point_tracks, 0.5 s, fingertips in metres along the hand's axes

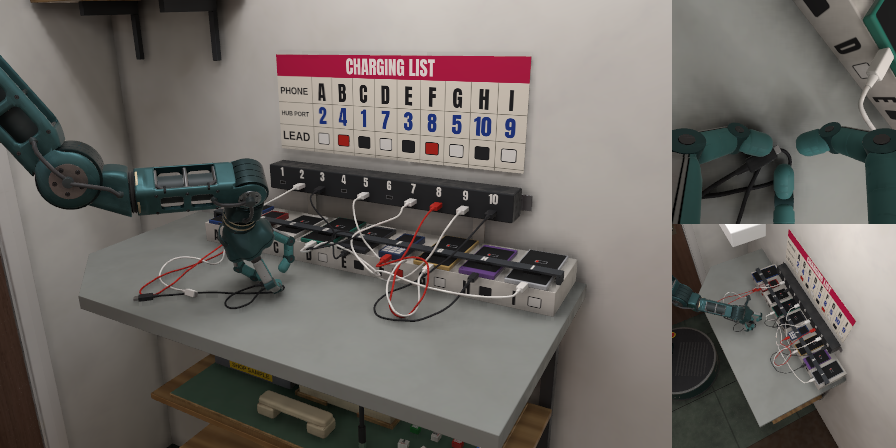R -112 105 1175, 42 70 58, 87 -13 -47, 26, tips 0 -20 136, 18 10 136, -20 11 138. Base. Camera 491, -3 -94 -33
0: (244.8, 234.6, 1.106)
1: (266.6, 279.1, 1.186)
2: (286.5, 276.9, 1.164)
3 thumb: (0.000, -0.020, 0.136)
4 index: (0.018, 0.010, 0.136)
5 middle: (-0.020, 0.011, 0.138)
base: (0.000, 0.000, 0.000)

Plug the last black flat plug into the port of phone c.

0: (231.7, 228.5, 1.085)
1: (255.1, 274.2, 1.164)
2: (274.4, 271.9, 1.144)
5 middle: (-0.018, 0.011, 0.137)
